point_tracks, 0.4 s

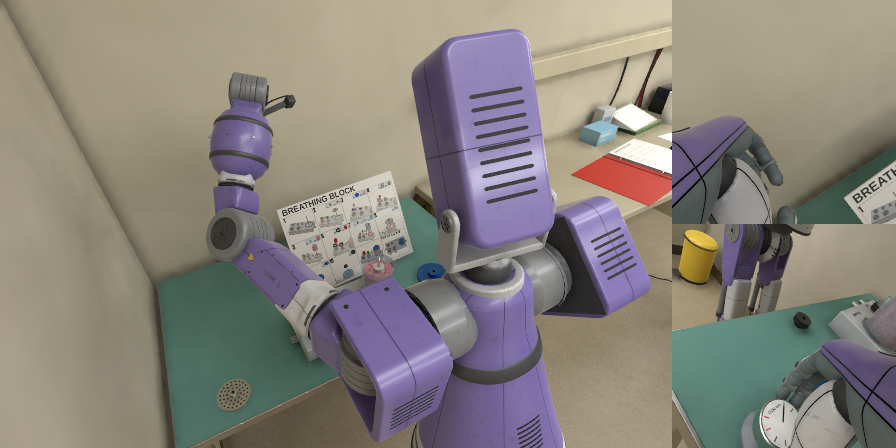R 461 110 1244, 8 79 61, -64 51 -57, 53, tips 15 13 124, 24 81 126, 6 82 125, -10 40 66. L -190 -167 936, 7 79 61, 43 53 -73, 12, tips 17 -28 106, 17 -66 108, 6 -43 74, -10 -41 66. Base. Camera 910, -7 -79 -61
0: (478.4, 227.8, 1.171)
1: (477.3, 249.7, 1.265)
2: (468.0, 262.0, 1.224)
3: (0.015, 0.013, 0.124)
4: (0.024, 0.081, 0.126)
5: (0.006, 0.082, 0.125)
6: (-0.010, 0.040, 0.066)
10: (249.7, 110.2, 0.862)
11: (261.5, 159.2, 0.924)
12: (257.9, 154.1, 0.948)
13: (0.017, -0.028, 0.106)
14: (0.017, -0.066, 0.108)
15: (0.006, -0.043, 0.074)
16: (-0.010, -0.041, 0.066)
base: (0.000, 0.000, 0.000)

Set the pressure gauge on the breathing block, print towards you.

0: (478.4, 227.8, 1.171)
1: (476.5, 250.7, 1.262)
2: (468.9, 260.8, 1.227)
3: (0.015, 0.020, 0.124)
4: (0.024, 0.074, 0.126)
5: (0.006, 0.074, 0.125)
6: (-0.010, 0.040, 0.065)
10: (249.7, 110.2, 0.862)
11: (261.5, 159.2, 0.924)
12: (257.9, 154.0, 0.947)
13: (0.017, -0.027, 0.106)
14: (0.018, -0.066, 0.108)
16: (-0.010, -0.040, 0.065)
